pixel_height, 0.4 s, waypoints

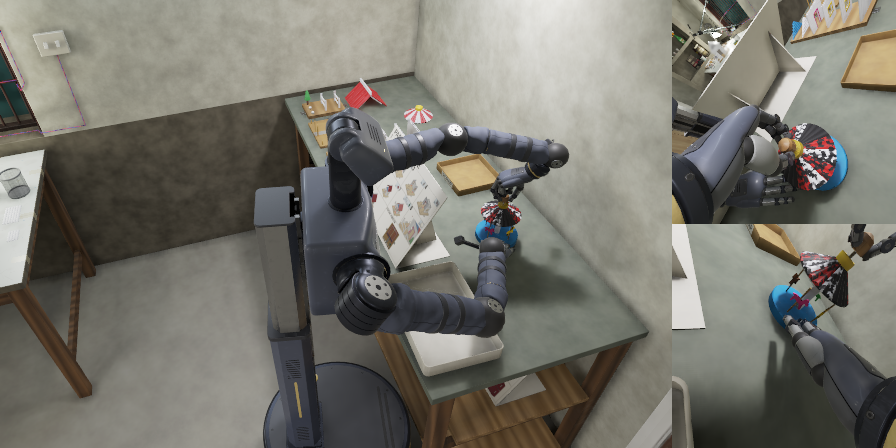R 456 1269 1161, 2 100 4, 49 -5 87, 29, tips 56 104 74, 26 143 97, 4 154 102, -18 145 98, -40 123 85. L 515 1098 1308, 0 100 1, 95 1 -32, 17, tips 15 -31 124, 24 -64 125, 5 -63 125, -10 -43 56, -22 -41 51. Base. Camera 1273, -2 68 74, 100 3 0

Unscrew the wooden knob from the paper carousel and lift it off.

R488267009495501503483t500500500i500500500m499484515r500500500l500499501 L506189204499516500485t503482494i498508497m500508497r500500500l500500500 B500500500
